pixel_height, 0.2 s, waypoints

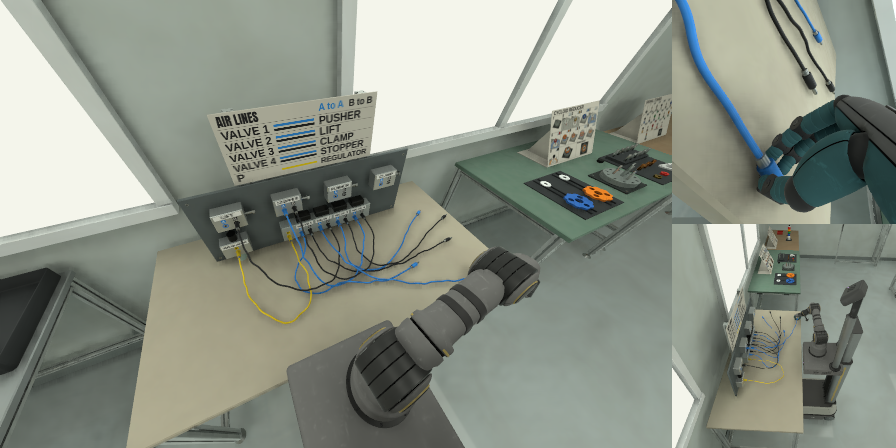R 535 745 453, 27 94 18, -30 -10 95, 9, tips 12 27 104, 20 49 105, 5 48 105. Base. Camera 759, 0 72 69, 100 0 0

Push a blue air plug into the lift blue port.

R477273017500500500491t503522491i498488496m499489496
